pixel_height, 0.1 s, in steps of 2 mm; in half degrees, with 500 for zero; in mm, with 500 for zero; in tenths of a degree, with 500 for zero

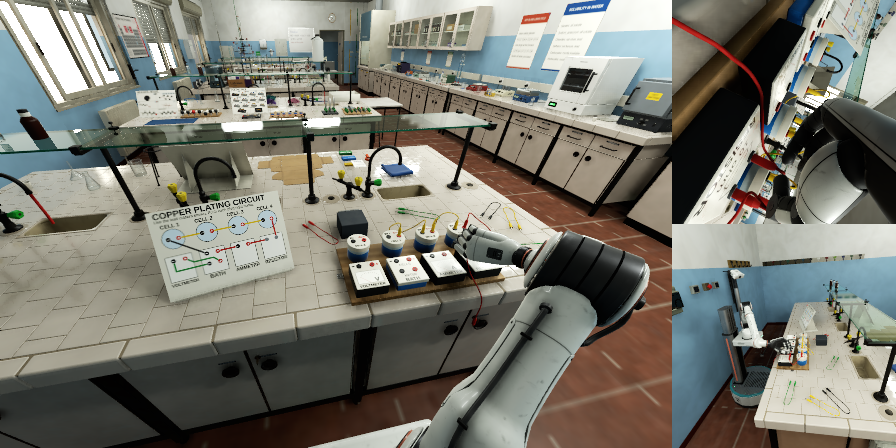R 492 584 711, 16 31 94, -99 5 15, 6, tips 24 47 155, 25 87 157, 9 61 104, -14 57 93, -30 56 84. Base. Camera 1599, 0 59 81, 100 0 0

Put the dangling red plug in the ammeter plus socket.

R469239507500500500501t500500500i500500500m499501501r500500501l501500500
